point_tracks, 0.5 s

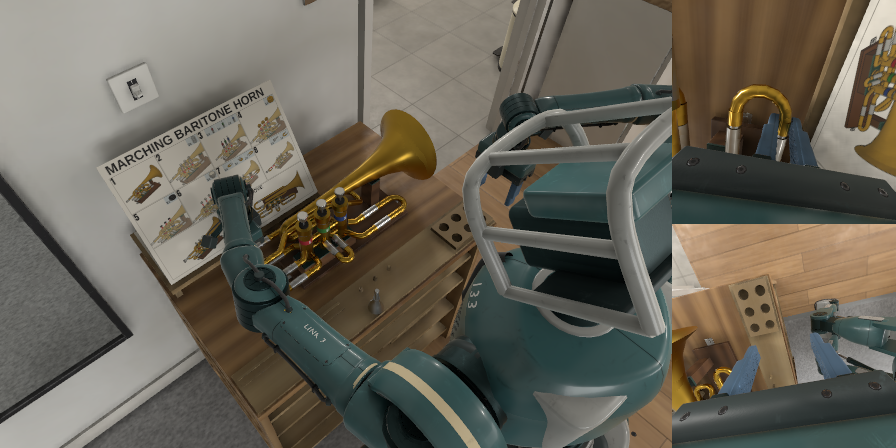R 346 -74 1076, 4 61 79, 65 59 -49, 66. L -206 63 1160, 3 61 79, -65 -59 48, 15. Base. Camera 1037, -3 -60 -80
0: (507.4, 148.7, 0.981)
1: (479.0, 178.0, 1.097)
2: (510.7, 200.1, 1.056)
10: (237.2, 218.2, 1.065)
11: (242.7, 245.3, 1.168)
12: (251.1, 254.5, 1.151)
base: (0.000, 0.000, 0.000)

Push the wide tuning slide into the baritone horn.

0: (507.4, 148.7, 0.981)
1: (478.9, 178.0, 1.097)
2: (510.7, 200.1, 1.055)
10: (239.4, 216.8, 1.066)
11: (243.0, 241.9, 1.173)
12: (255.1, 255.0, 1.149)
